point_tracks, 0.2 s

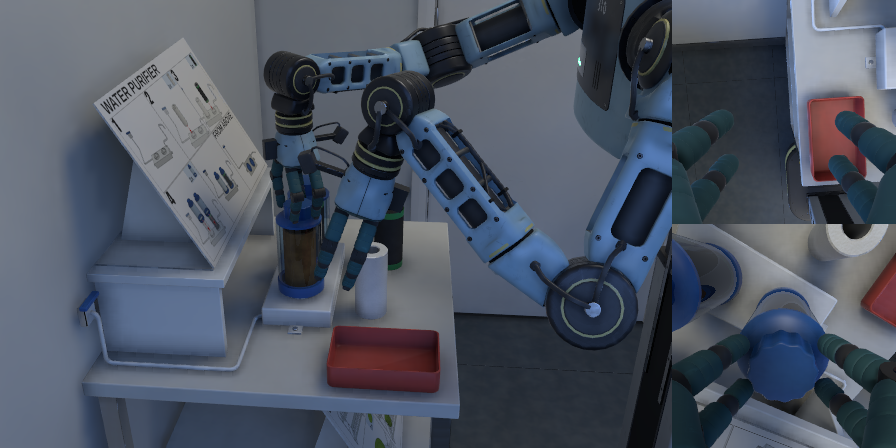R -64 -31 1210, 2 89 45, 40 40 -82, 46, tips 19 -31 131, 19 31 131, -19 31 131, -19 -31 131. L 7 43 932, -29 83 48, 18 -44 88, 70, tips 19 43 131, 19 -43 131, -19 -43 131, -19 43 131. Base. Camera 1496, -1 -89 -45
0: (293.8, 136.4, 1.156)
1: (290.0, 196.9, 1.237)
2: (304.1, 212.1, 1.182)
3: (0.019, -0.031, 0.131)
4: (0.019, 0.031, 0.131)
5: (-0.019, 0.031, 0.131)
6: (-0.019, -0.031, 0.131)
10: (369.8, 176.7, 0.874)
11: (346.3, 240.5, 0.971)
12: (334.1, 274.2, 0.893)
13: (0.019, 0.043, 0.131)
14: (0.019, -0.043, 0.131)
15: (-0.019, -0.043, 0.131)
16: (-0.019, 0.043, 0.131)
base: (0.000, 0.000, 0.000)

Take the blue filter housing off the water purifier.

0: (293.4, 136.8, 1.156)
1: (290.9, 198.6, 1.232)
2: (302.6, 210.9, 1.188)
3: (0.019, -0.023, 0.131)
4: (0.019, 0.022, 0.131)
5: (-0.019, 0.022, 0.131)
6: (-0.019, -0.022, 0.131)
10: (369.8, 176.6, 0.874)
11: (346.4, 240.5, 0.971)
12: (334.2, 274.1, 0.893)
